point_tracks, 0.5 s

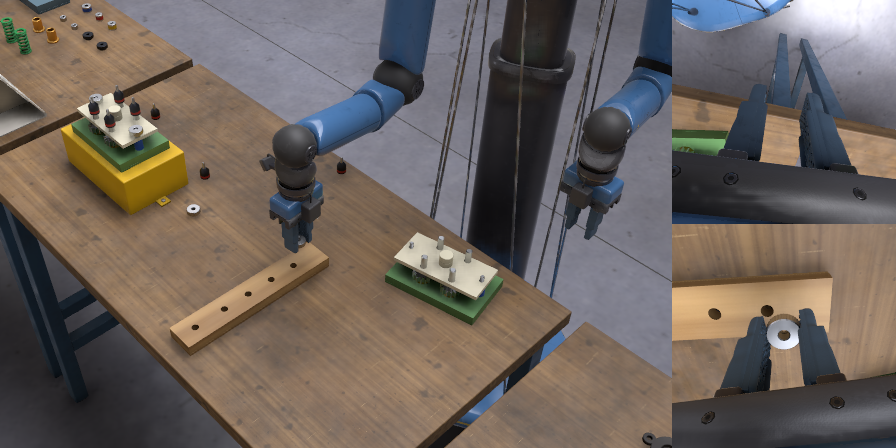R -72 29 1632, 0 73 68, 65 -52 55, 27. L 456 3 1604, 0 73 68, 72 47 -51, 30. Base. Camera 1215, 0 -73 -68
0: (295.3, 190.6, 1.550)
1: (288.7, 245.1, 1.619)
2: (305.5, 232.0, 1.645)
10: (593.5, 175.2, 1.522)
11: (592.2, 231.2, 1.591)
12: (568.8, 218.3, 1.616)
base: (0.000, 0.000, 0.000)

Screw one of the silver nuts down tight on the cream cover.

0: (365.2, 194.1, 1.514)
1: (362.1, 246.7, 1.589)
2: (365.5, 239.5, 1.603)
10: (593.4, 175.1, 1.521)
11: (592.1, 231.2, 1.591)
12: (568.7, 218.3, 1.616)
